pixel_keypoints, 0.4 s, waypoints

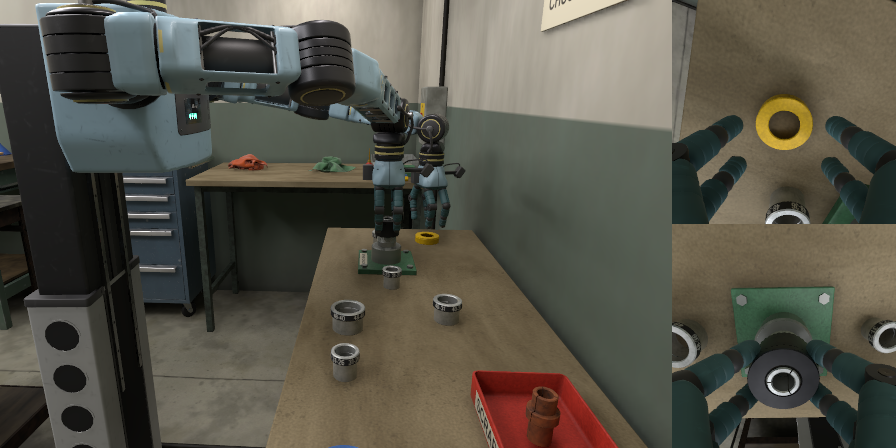R 109 -3 941, 1 96 27, -7 27 -96, 33, tips 19 -25 130, 19 24 130, -19 25 131, -19 -25 131. L 230 -15 1107, 0 96 28, 26 27 -93, 62, tips 19 39 131, 19 -39 131, -19 -39 131, -19 39 131. Base. Camera 351, 0 -96 -27

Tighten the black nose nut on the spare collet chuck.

R551412500541490502558501497t500494500i500506500m500506500r500495500 L593419500599497496582483503t500500500i500500500m500500500r500500499 B500500500
